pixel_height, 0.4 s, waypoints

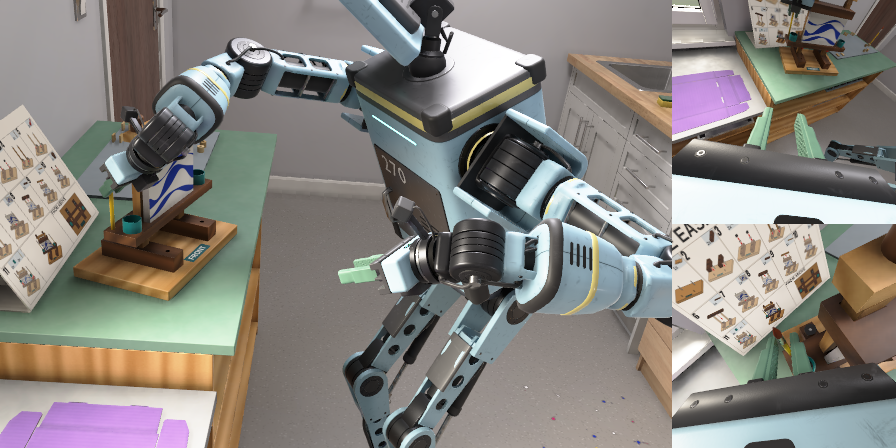R -380 548 1165, -61 70 38, 54 0 84, 18. L 72 517 871, -72 49 49, 57 0 82, 32. Base. Camera 765, 4 45 89, 100 -8 0

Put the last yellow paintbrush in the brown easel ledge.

R112186220500500500503 B500500500
